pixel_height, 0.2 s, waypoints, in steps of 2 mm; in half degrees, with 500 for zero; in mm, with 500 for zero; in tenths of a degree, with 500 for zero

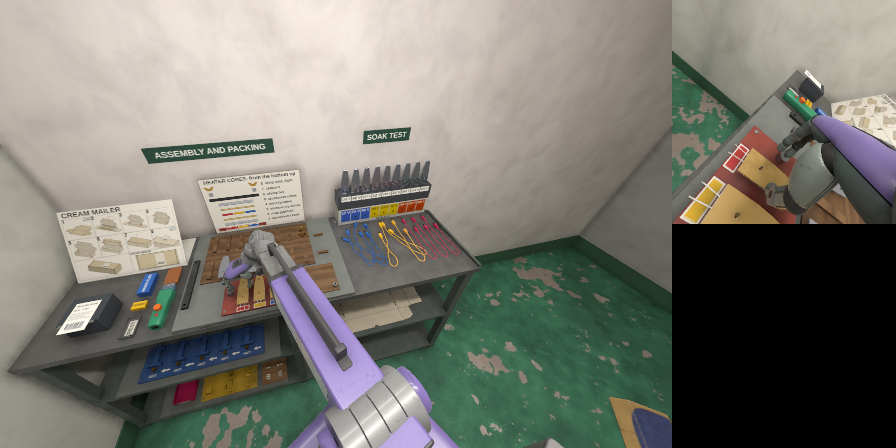R -358 733 542, -3 100 2, -97 -2 -24, 45, tips 15 17 122, 24 77 123, 6 78 123, -9 31 78, -18 32 70. Base. Camera 1618, 0 62 78, 100 0 0

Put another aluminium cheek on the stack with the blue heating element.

R244279445500500498501t500500500i500500500m500499500r500500500l501500500 B500500500
